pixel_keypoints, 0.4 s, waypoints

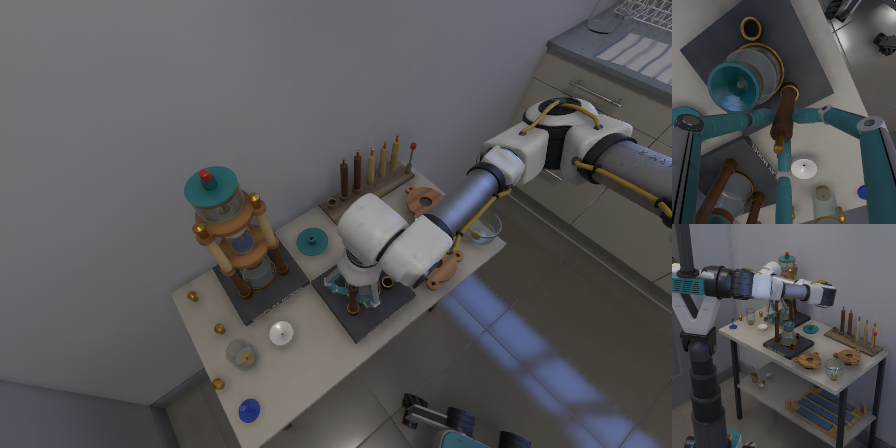R 40 147 713, -3 49 87, -41 79 -46, 22, tips 0 -19 199, 15 8 199, -15 8 198. Base. Camera 835, -4 -56 -83

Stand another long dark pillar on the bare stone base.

R522535411521554431511589419t500493501i507504500m494504501 B500500500
